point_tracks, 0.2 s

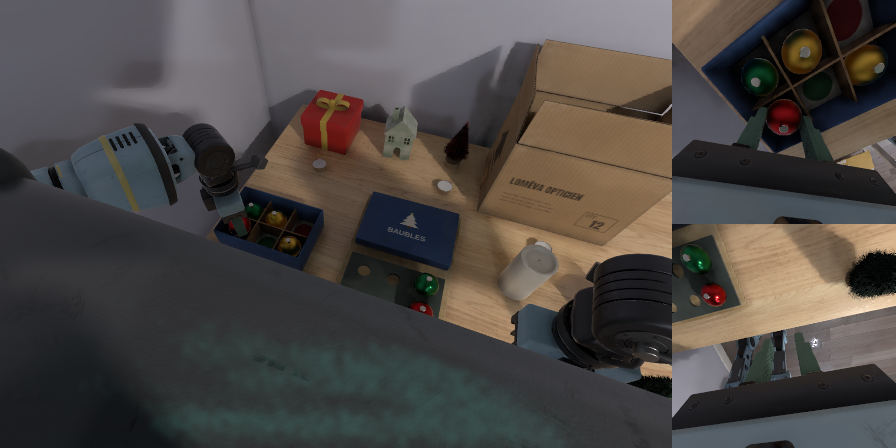R 266 194 453, 0 58 81, 94 28 -21, 30. L -218 -6 734, 1 58 82, 42 74 -53, 47. Base. Head 21 54. Camera 1430, 0 -58 -81
0: (581.0, 337.2, 0.355)
1: (509.4, 356.9, 0.458)
2: (547.9, 370.4, 0.447)
10: (221.9, 184.2, 0.636)
11: (241.2, 231.7, 0.716)
12: (233.5, 209.8, 0.751)
base: (0.000, 0.000, 0.000)
head: (0.361, 0.951)

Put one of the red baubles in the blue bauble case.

0: (580.7, 337.2, 0.356)
1: (509.3, 356.9, 0.458)
2: (547.8, 370.4, 0.448)
10: (223.0, 186.9, 0.642)
11: (241.9, 233.4, 0.723)
12: (234.5, 212.3, 0.757)
head: (0.361, 0.952)
